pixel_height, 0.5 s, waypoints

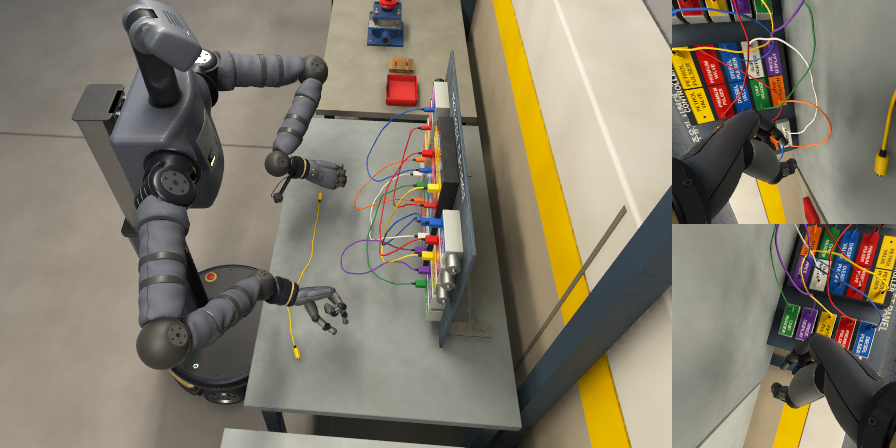R 4 1142 592, 59 51 -62, 73 0 69, 12, tips 15 27 124, 15 65 125, 6 43 74, -10 40 66, -21 39 60. L 4 1132 1086, 45 58 68, -83 -1 55, 13, tips 15 -27 124, 15 -66 125, 7 -43 74, -10 -40 66, -22 -39 59. Base. Camera 1260, 0 78 62, 100 0 0

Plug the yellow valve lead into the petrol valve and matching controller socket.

R295341060507553504499t499500500i500500500m500500500r500500500l500500500 L318188061500445499499t500500500i500500500m500501499r500500500l501500499 B500500500
